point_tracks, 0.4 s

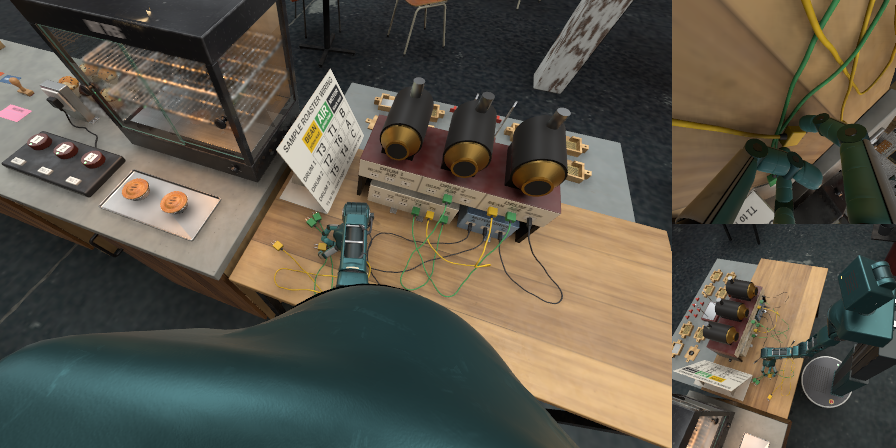R -29 78 928, -60 32 74, -79 -41 -46, 42, tips 0 29 107, 26 15 152, -26 15 152. Base. Head 19 60. Camera 852, 0 -50 -87
0: (349.0, 236.4, 0.839)
1: (333.6, 249.9, 0.942)
2: (318.6, 243.1, 0.913)
3: (0.000, 0.029, 0.107)
4: (0.026, 0.015, 0.152)
5: (-0.026, 0.015, 0.152)
base: (0.000, 0.000, 0.000)
head: (0.334, 1.052)

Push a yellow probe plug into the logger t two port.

0: (349.6, 236.5, 0.839)
1: (334.1, 250.0, 0.942)
2: (319.1, 243.2, 0.913)
3: (0.000, 0.029, 0.106)
4: (0.025, 0.015, 0.152)
